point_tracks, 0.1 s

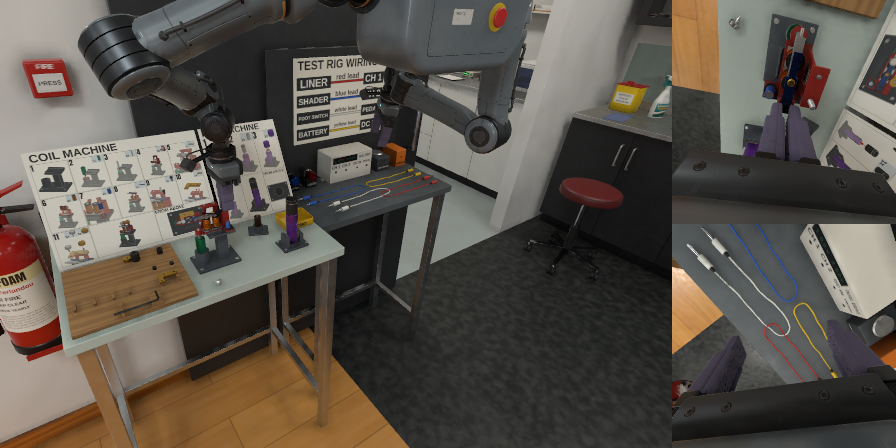R 147 -302 1343, -21 77 60, -17 -63 76, 94. L -280 -51 999, -5 85 52, -59 -44 68, 7. Base. Camera 1523, 5 -86 -51
0: (387.9, 101.6, 1.271)
1: (381.9, 143.0, 1.299)
2: (373.6, 127.7, 1.386)
10: (220.9, 159.2, 0.937)
11: (223.6, 201.1, 1.008)
12: (227.8, 205.4, 0.990)
base: (0.000, 0.000, 0.000)

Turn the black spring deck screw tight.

0: (387.8, 101.5, 1.271)
1: (381.8, 142.8, 1.299)
2: (373.5, 127.6, 1.386)
10: (221.2, 159.9, 0.933)
11: (226.2, 202.2, 1.004)
12: (225.9, 206.0, 0.987)
